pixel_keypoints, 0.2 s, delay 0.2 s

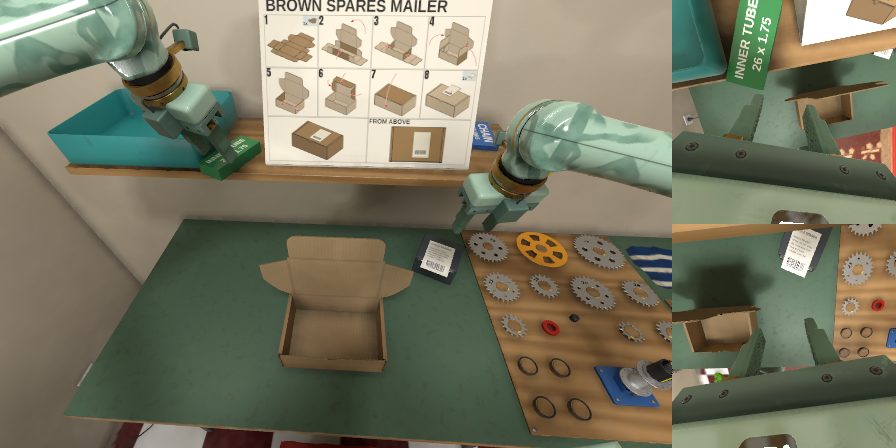R 255 2 520, -3 53 85, 99 -7 8, 50. L -204 -124 474, 16 43 89, 90 31 -31, 50. Base. Head -6 45. Camera 736, 0 -70 -71

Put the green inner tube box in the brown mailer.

R671437502 L336285631398377597363361607 B500500500
